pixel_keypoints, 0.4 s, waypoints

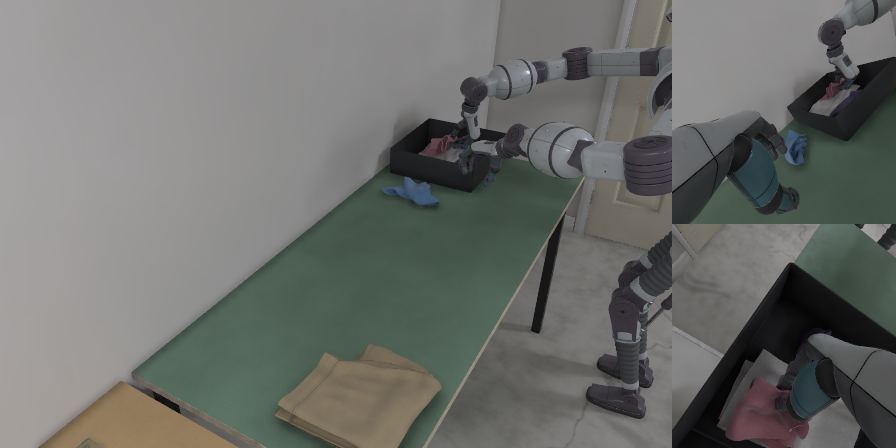R 492 -343 2474, -56 43 71, 61 79 2, 0, tips 22 44 153, 29 62 155, 6 60 153. L 467 -164 1964, -13 72 68, 60 61 -52, 60, tips 21 -17 153, 30 -98 154, 6 -98 155. Base. Camera 1905, -2 -85 -52

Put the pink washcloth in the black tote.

R640357500618377500621383500t504537483i499475488m501491494 L650381500649436499630414501t500500500i500500500m500499499 B500500500
